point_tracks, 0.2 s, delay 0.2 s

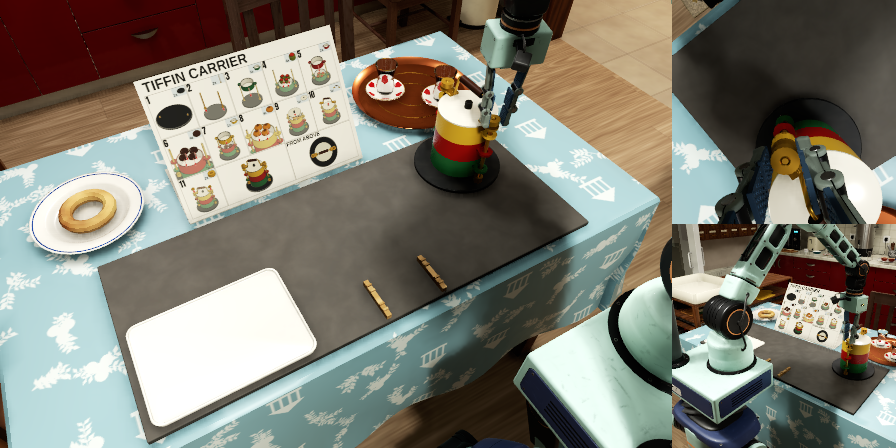R 305 -209 989, 2 64 76, -99 12 -7, 26. Base. Camera 829, -2 -65 -76
0: (509.5, 57.7, 0.897)
1: (506.5, 112.3, 0.991)
2: (483.0, 114.7, 0.988)
base: (0.000, 0.000, 0.000)

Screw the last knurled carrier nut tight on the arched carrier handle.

0: (507.5, 57.9, 0.897)
1: (509.0, 117.3, 0.981)
2: (476.8, 110.2, 0.997)
